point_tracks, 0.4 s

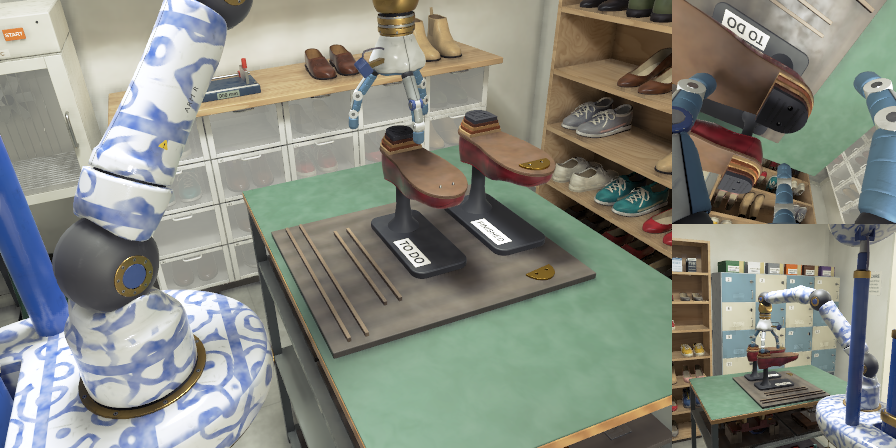R 109 -179 960, 8 86 50, -33 -45 83, 139, tips 0 -76 147, 68 39 147, -68 40 147. Base. Camera 566, -7 -86 -50
0: (395.9, 49.9, 0.899)
1: (418.3, 134.9, 0.894)
2: (379.3, 107.2, 1.026)
3: (0.000, -0.076, 0.147)
4: (0.068, 0.039, 0.147)
5: (-0.068, 0.040, 0.147)
base: (0.000, 0.000, 0.000)

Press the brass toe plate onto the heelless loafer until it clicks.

0: (399.7, 32.6, 0.878)
1: (418.6, 116.9, 0.885)
2: (385.4, 95.4, 0.993)
3: (0.000, -0.068, 0.147)
4: (0.055, 0.032, 0.148)
5: (-0.056, 0.032, 0.148)
